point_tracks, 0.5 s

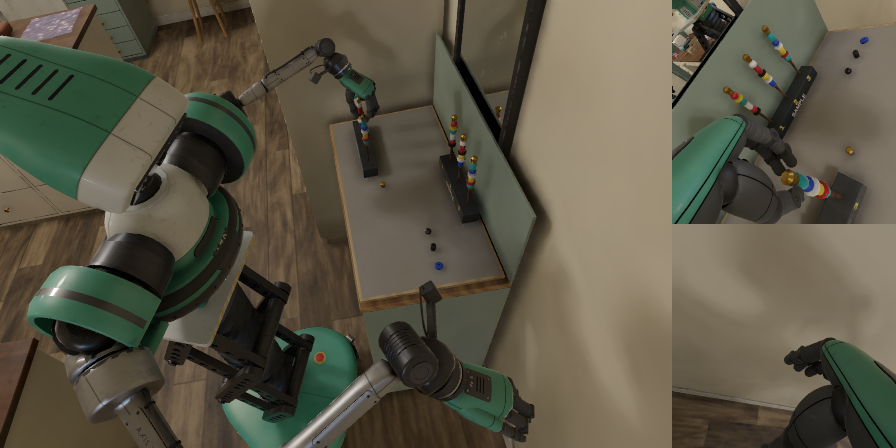R 218 273 652, 14 60 78, 96 9 -25, 96, tips 15 -12 123, 21 106 124, 4 106 125, -13 107 122, -28 104 102. L 80 -331 1289, 14 60 79, -88 -29 38, 20, tips 17 -29 125, 24 -64 126, 6 -64 125, -10 -41 59, -22 -41 53. Base. Camera 1865, -14 -60 -78
0: (488.3, 375.5, 0.558)
1: (438.6, 393.4, 0.667)
2: (517.9, 408.4, 0.638)
3: (0.015, -0.012, 0.123)
4: (0.021, 0.106, 0.124)
5: (0.004, 0.106, 0.125)
6: (-0.013, 0.107, 0.122)
7: (-0.028, 0.104, 0.102)
10: (357.7, 79.5, 1.194)
11: (355.6, 112.6, 1.296)
12: (367.4, 115.1, 1.281)
13: (0.017, -0.029, 0.125)
14: (0.024, -0.064, 0.126)
15: (0.006, -0.064, 0.125)
16: (-0.010, -0.041, 0.059)
17: (-0.022, -0.041, 0.053)
base: (0.000, 0.000, 0.000)

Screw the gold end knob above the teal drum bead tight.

0: (488.4, 375.3, 0.558)
1: (438.7, 393.2, 0.667)
2: (518.0, 408.2, 0.638)
10: (357.5, 79.9, 1.194)
11: (356.3, 117.5, 1.282)
12: (366.5, 111.4, 1.293)
13: (0.015, -0.030, 0.125)
16: (-0.010, -0.040, 0.065)
17: (-0.021, -0.039, 0.059)
